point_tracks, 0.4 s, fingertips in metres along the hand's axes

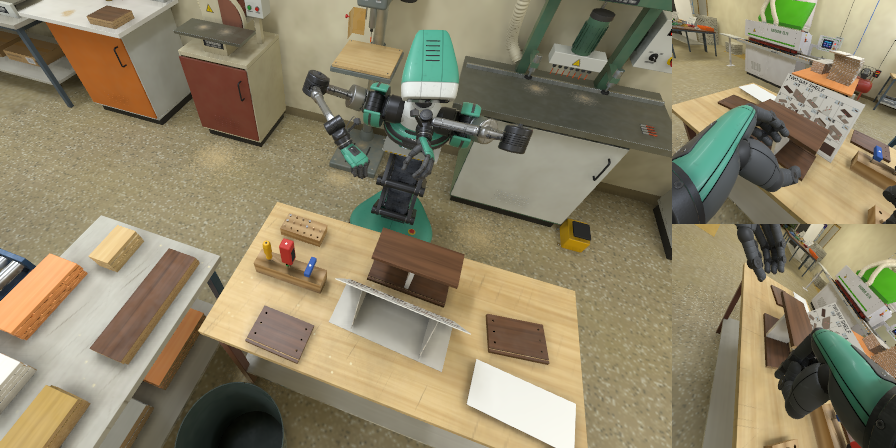R 99 -186 1327, 10 70 71, 70 45 -55, 0, tips 21 44 80, 18 48 125, 6 44 74, -10 40 66, -22 39 60. L 279 -198 1272, -60 78 18, -54 -56 62, 46, tips 15 -17 124, 21 -77 125, 4 -77 125, -12 -78 122, -28 -80 110. Base. Camera 1209, 3 -60 -80
0: (358.6, 149.1, 1.243)
1: (358.4, 174.4, 1.333)
2: (362.2, 176.3, 1.322)
3 thumb: (0.021, 0.044, 0.080)
4 index: (0.018, 0.048, 0.125)
5 middle: (0.006, 0.044, 0.074)
6 ring: (-0.010, 0.040, 0.066)
7 little: (-0.022, 0.039, 0.060)
10: (430.4, 143.7, 1.251)
11: (403.6, 166.0, 1.292)
12: (415.5, 174.2, 1.252)
13 thumb: (0.015, -0.017, 0.124)
14 index: (0.021, -0.077, 0.125)
15 middle: (0.004, -0.077, 0.125)
16 ring: (-0.012, -0.078, 0.122)
17 little: (-0.028, -0.080, 0.110)
base: (0.000, 0.000, 0.000)

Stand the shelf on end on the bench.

0: (358.9, 149.3, 1.242)
1: (358.7, 174.5, 1.333)
2: (362.5, 176.5, 1.322)
7 little: (-0.023, 0.039, 0.060)
10: (430.2, 172.4, 1.310)
11: (406.1, 194.4, 1.318)
12: (420.5, 201.3, 1.283)
